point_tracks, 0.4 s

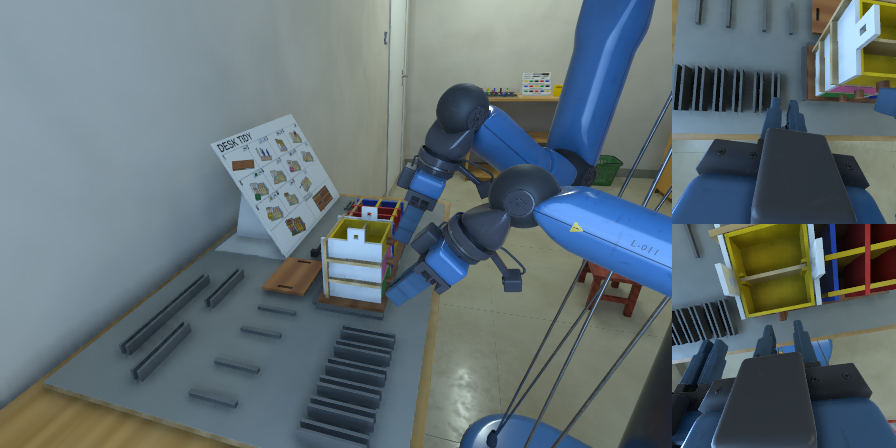R 123 12 671, -29 82 50, 31 -41 86, 28. L 96 102 569, -56 60 57, 42 -39 82, 12. Base. Camera 1267, -4 -91 -42
0: (432.1, 170.2, 0.612)
1: (401.5, 235.6, 0.651)
2: (405.8, 224.3, 0.692)
10: (457.1, 245.3, 0.501)
11: (401.1, 284.7, 0.583)
12: (395.2, 296.2, 0.556)
base: (0.000, 0.000, 0.000)

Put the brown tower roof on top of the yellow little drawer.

0: (420.0, 148.8, 0.611)
1: (388.6, 221.7, 0.626)
2: (392.3, 200.0, 0.710)
10: (457.1, 245.3, 0.501)
11: (401.2, 284.7, 0.583)
12: (395.3, 296.1, 0.556)
